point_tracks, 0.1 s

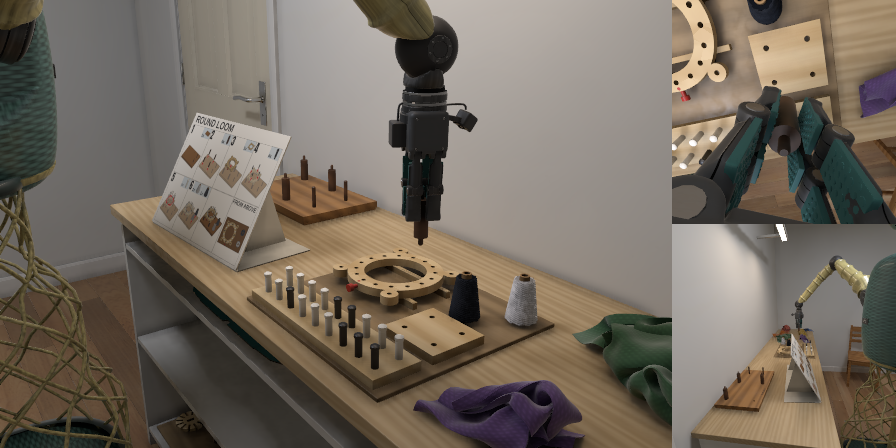R 128 -27 959, 1 95 33, 9 32 -94, 18. Base. Camera 521, -1 -95 -33
0: (422.7, 126.0, 0.920)
1: (417.4, 201.5, 0.977)
2: (422.8, 209.0, 0.941)
base: (0.000, 0.000, 0.000)

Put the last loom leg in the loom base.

0: (404.3, 116.4, 0.967)
1: (400.5, 189.8, 1.019)
2: (404.6, 194.9, 0.992)
